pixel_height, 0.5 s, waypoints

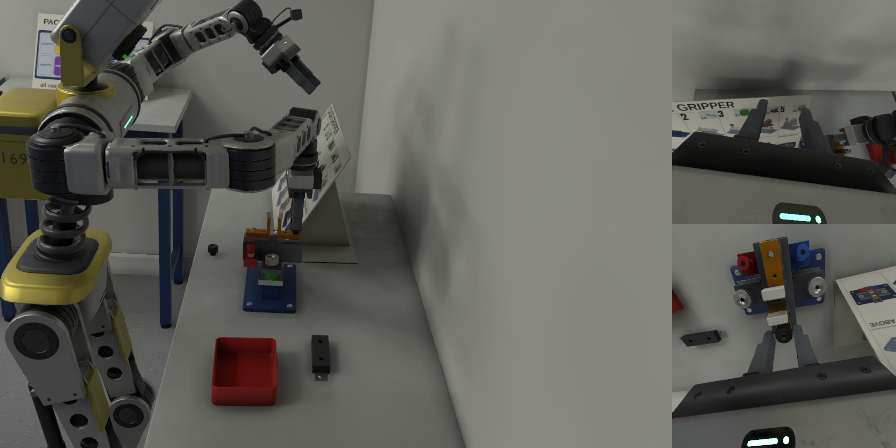R -28 656 1424, 0 100 0, -11 0 99, 27. L -19 432 1667, 76 64 -14, -19 0 -98, 45. Base. Camera 821, 4 42 91, 100 -8 0

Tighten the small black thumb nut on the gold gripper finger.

R295222159500397500500 L311084390 B500500500
